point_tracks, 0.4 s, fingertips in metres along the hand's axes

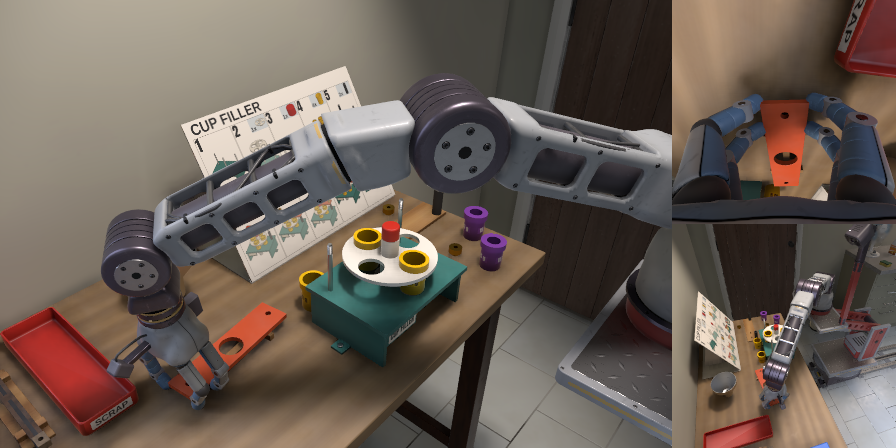R -207 225 824, 8 76 64, -83 -31 47, 45, tips 19 -30 146, 18 32 146, -18 31 146, -18 -30 146. Base. Camera 657, -1 -84 -55
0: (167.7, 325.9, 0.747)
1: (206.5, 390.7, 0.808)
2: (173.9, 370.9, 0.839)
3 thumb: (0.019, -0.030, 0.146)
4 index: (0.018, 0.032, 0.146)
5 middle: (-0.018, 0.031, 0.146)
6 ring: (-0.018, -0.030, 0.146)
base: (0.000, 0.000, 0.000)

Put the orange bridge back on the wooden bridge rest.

0: (167.8, 326.5, 0.747)
1: (207.6, 391.8, 0.808)
2: (173.1, 370.8, 0.840)
3 thumb: (0.019, -0.032, 0.146)
4 index: (0.018, 0.034, 0.146)
5 middle: (-0.018, 0.034, 0.146)
6 ring: (-0.018, -0.032, 0.146)
